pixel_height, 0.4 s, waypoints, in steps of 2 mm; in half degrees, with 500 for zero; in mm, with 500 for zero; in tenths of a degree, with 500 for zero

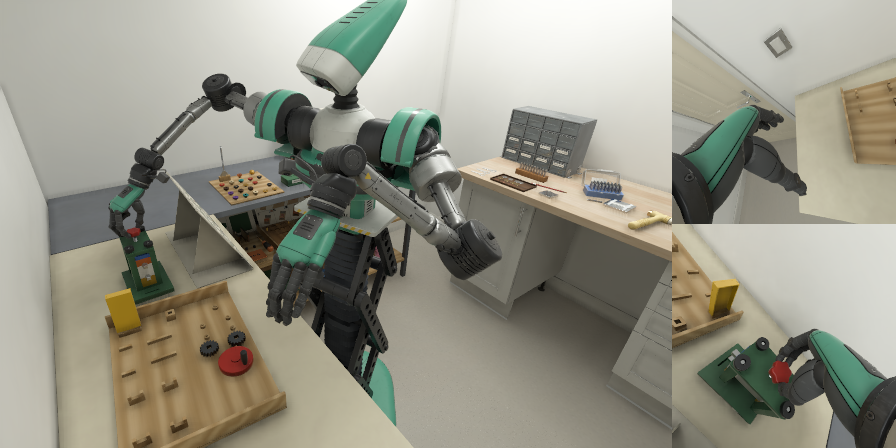R -602 581 995, 0 100 0, -63 0 -78, 26, tips 4 26 123, 25 66 125, 6 68 125, -11 43 56, -22 42 51. L -56 397 492, 0 100 0, 55 0 83, 96, tips 15 12 123, 21 -106 124, 4 -106 125, -13 -107 122, -28 -104 102. Base. Camera 1631, 1 48 88, 100 -2 0

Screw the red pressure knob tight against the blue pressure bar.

R131227530500502500502t500498500i500501500m500502500r500500500l500500500 L297290617 B500500500
